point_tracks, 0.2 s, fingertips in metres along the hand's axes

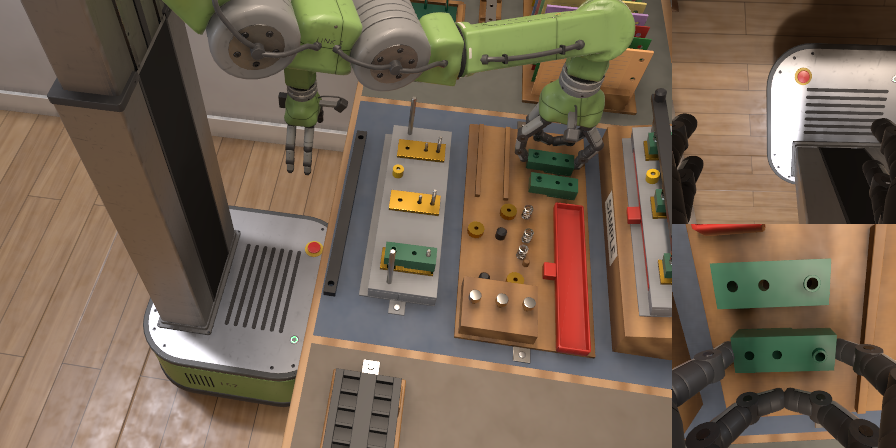R 357 -122 1099, 1 56 83, -98 -17 12, 67, tips 18 -41 146, 18 42 147, -18 5 137, -18 -6 137. L -66 -178 1439, 1 56 83, -16 82 -55, 126, tips 18 74 147, 18 -74 147, -18 -74 147, -18 74 147. Base. Camera 1692, -1 -56 -83
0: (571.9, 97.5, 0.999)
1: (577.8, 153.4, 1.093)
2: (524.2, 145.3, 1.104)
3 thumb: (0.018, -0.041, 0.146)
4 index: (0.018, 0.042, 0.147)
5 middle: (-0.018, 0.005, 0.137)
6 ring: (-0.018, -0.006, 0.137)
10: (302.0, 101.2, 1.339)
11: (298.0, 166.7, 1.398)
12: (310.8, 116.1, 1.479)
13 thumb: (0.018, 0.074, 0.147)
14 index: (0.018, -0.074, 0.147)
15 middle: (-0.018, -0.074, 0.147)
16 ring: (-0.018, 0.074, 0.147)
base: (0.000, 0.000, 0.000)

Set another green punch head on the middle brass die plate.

0: (570.9, 91.1, 0.985)
1: (572.5, 147.6, 1.081)
2: (527.3, 140.8, 1.089)
3 thumb: (0.018, -0.004, 0.136)
4 index: (0.018, -0.010, 0.128)
5 middle: (-0.018, -0.007, 0.133)
6 ring: (-0.018, 0.006, 0.133)
10: (302.0, 101.1, 1.339)
11: (298.0, 166.6, 1.398)
12: (310.8, 116.1, 1.479)
